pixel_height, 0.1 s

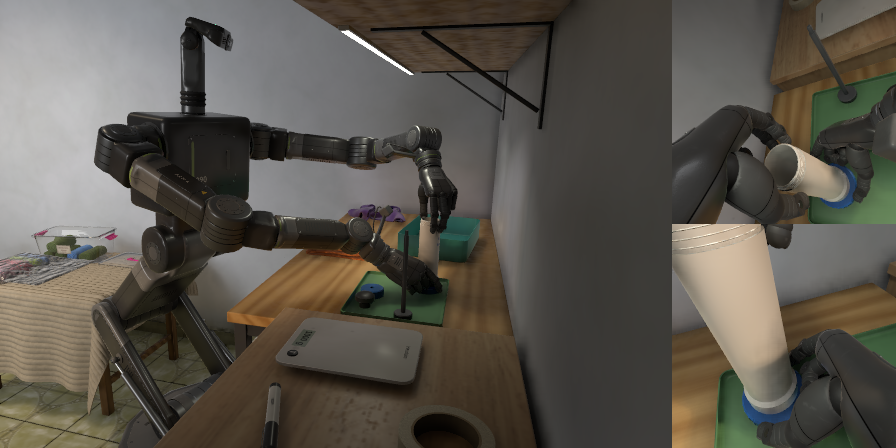R 224 417 1082, 51 72 47, 68 0 -73, 44, tips 16 7 125, 16 87 126, 6 45 63, -10 43 56, -22 42 51. L 232 265 1090, 0 100 0, -21 0 98, 54, tips 16 -12 124, 23 -81 125, 6 -81 125, -10 -39 63, -22 -39 57. Base. Camera 437, 0 24 97, 100 -1 0

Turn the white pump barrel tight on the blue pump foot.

R424283019500500500485t501530496i501470496m500500500r500500500l500500500 L429223172500449500502t499501500i500499500m501499500r500500502l500500501 B500500500
